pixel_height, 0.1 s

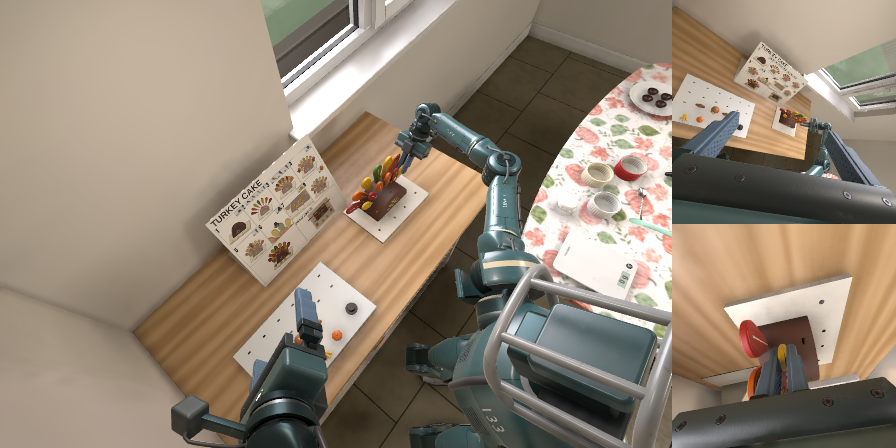R 149 1019 761, -34 87 -36, 73 0 -68, 8. L -108 462 92, -20 63 75, 53 -57 63, 110. Base. Camera 1114, -7 88 48, 100 8 0

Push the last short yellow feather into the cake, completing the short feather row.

R400169092500500500498 L281334651 B500500500
